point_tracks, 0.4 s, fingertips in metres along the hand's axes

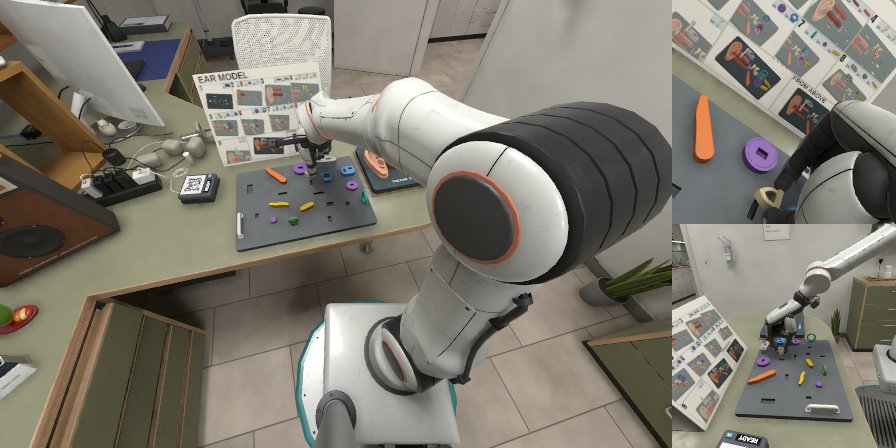R -84 -184 760, 0 55 83, -24 -81 54, 8, tips 21 46 176, 22 88 178, 9 62 96, -14 57 86, -30 57 77. Camera 602, 0 -56 -83
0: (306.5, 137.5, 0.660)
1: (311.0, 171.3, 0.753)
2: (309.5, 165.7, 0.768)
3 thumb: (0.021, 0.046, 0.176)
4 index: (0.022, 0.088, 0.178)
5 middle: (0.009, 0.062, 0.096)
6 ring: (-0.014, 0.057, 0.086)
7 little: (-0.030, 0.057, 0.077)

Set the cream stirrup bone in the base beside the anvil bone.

0: (330.1, 120.9, 0.639)
1: (331.5, 157.1, 0.733)
2: (330.1, 153.1, 0.744)
3 thumb: (0.022, 0.061, 0.172)
4 index: (0.024, 0.074, 0.174)
5 middle: (0.009, 0.062, 0.091)
6 ring: (-0.014, 0.058, 0.081)
7 little: (-0.030, 0.058, 0.073)
